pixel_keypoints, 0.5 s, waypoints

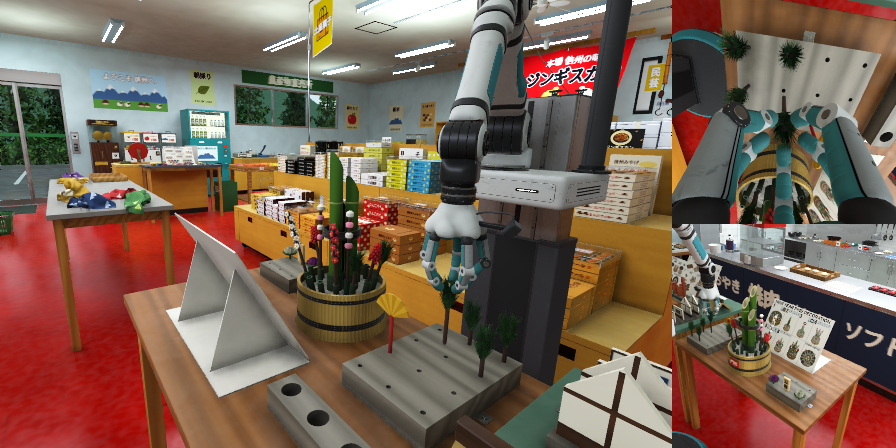R 213 106 686, -1 97 22, -99 -5 16, 34, tips 0 -25 146, 24 -7 146, 15 21 146, -15 20 147, -24 -8 146. Base. Camera 1190, 2 -98 -22

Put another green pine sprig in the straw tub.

R572436512580529524560526533t500524486i469510478m480472477r521472476l534511477 B500500500
